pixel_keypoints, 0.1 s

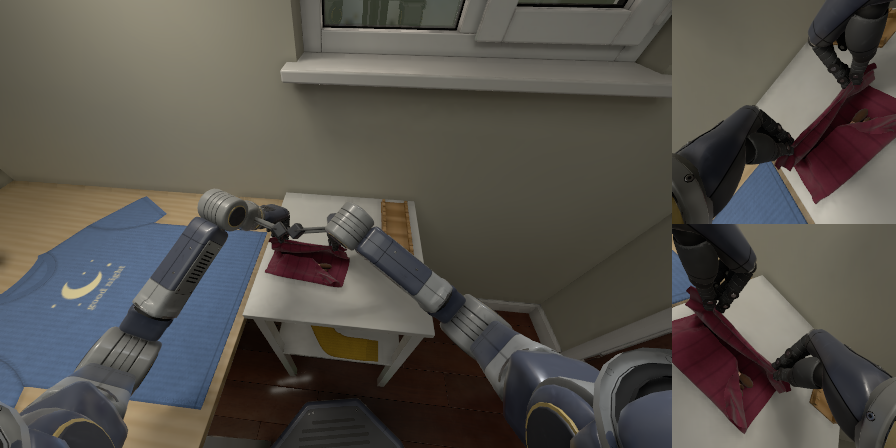R -1 56 674, 0 66 75, -8 -75 66, 0, tips 17 41 126, 27 50 126, 7 50 126, -10 42 56, -22 42 51. L -151 38 691, 0 66 75, -43 68 -60, 0, tips 16 -43 126, 24 -54 127, 4 -48 126, -13 -47 122, -28 -49 109. Base. Camera 1423, 0 -67 -75

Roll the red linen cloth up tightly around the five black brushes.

R496499456497549461496539462t501527489i493486494m498488493r500501499l500500500 L431486459438537463442528464t501474490i496518493m501507496r500499500l500499500
